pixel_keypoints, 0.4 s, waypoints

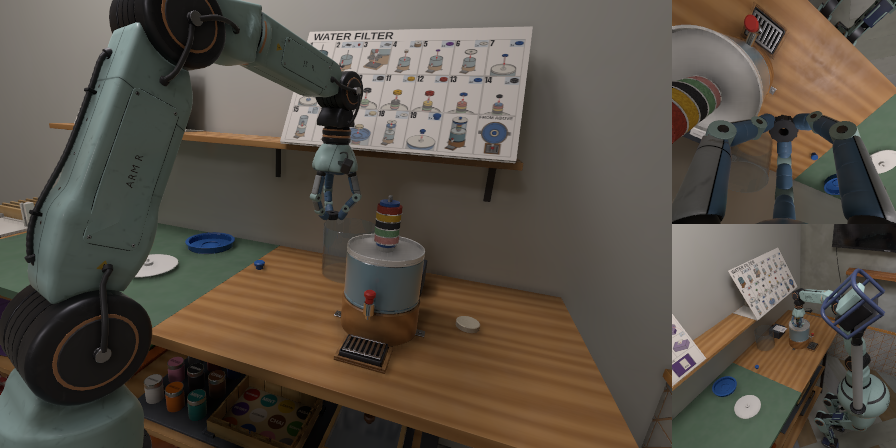R -8 -25 785, -6 95 29, -96 -13 24, 24, tips 0 -20 146, 17 10 145, -17 10 146. Base. Camera 484, 5 -96 -29

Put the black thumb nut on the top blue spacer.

R535357498537441508524442486t500522488i476484483m524482483 B500500500
